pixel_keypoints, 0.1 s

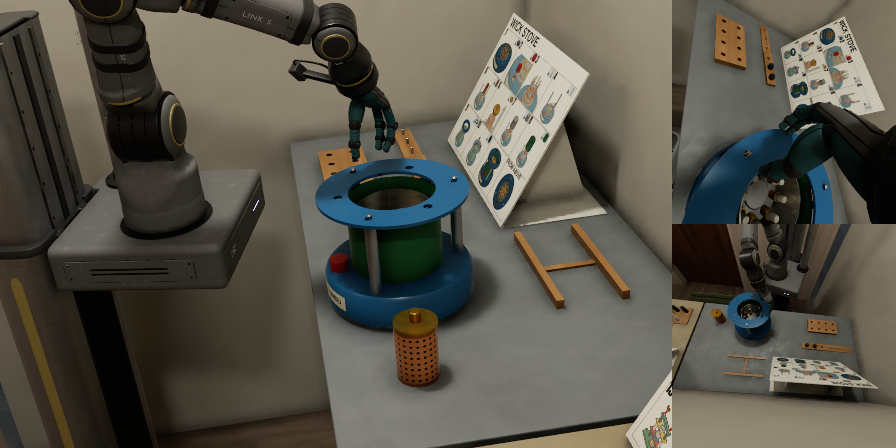R 53 -119 1338, -1 94 33, 63 -25 73, 56, tips 13 5 105, 20 73 105, 5 73 105. Base. Camera 734, -10 -88 -46

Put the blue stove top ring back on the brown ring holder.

R535272500518394499549380501t500500500i500500500m500500500 B548487501
